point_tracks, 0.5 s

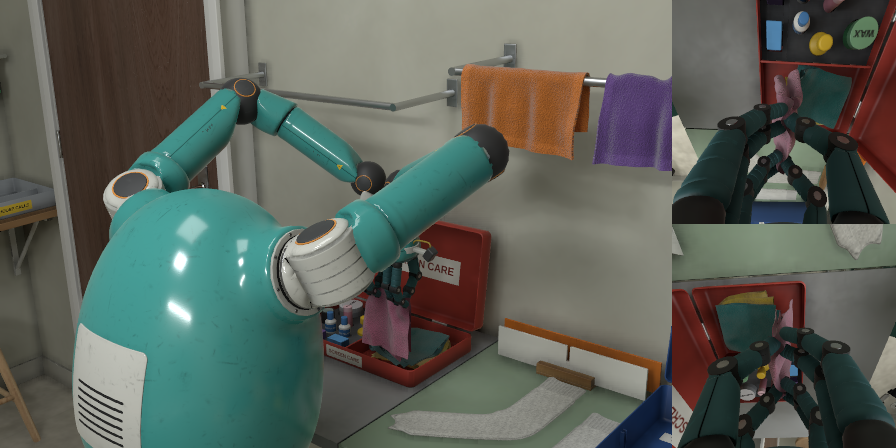R 132 151 1731, 1 94 33, -67 25 -69, 0, tips 0 -12 145, 12 3 145, -12 1 147. L 80 134 1782, 7 95 29, 67 -26 69, 0, tips 0 9 144, 12 -4 145, -12 -4 146. Base. Camera 846, -4 -95 -31
0: (401.5, 242.3, 1.691)
1: (403.9, 296.6, 1.738)
2: (397.7, 299.7, 1.724)
3: (0.000, -0.012, 0.145)
4: (0.012, 0.003, 0.145)
5: (-0.012, 0.001, 0.147)
10: (370.3, 232.8, 1.748)
11: (376.6, 286.4, 1.789)
12: (370.5, 289.4, 1.775)
13: (0.000, 0.009, 0.144)
14: (0.012, -0.004, 0.145)
15: (-0.012, -0.004, 0.146)
base: (0.000, 0.000, 0.000)

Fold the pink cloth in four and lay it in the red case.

0: (407.4, 236.5, 1.707)
1: (410.8, 289.4, 1.757)
2: (404.9, 292.8, 1.744)
3: (0.000, 0.010, 0.134)
4: (0.012, -0.011, 0.137)
5: (-0.012, -0.017, 0.137)
10: (376.4, 227.0, 1.765)
11: (384.0, 279.5, 1.809)
12: (377.9, 282.7, 1.795)
13: (0.000, -0.010, 0.134)
14: (0.012, 0.009, 0.139)
15: (-0.012, 0.011, 0.137)
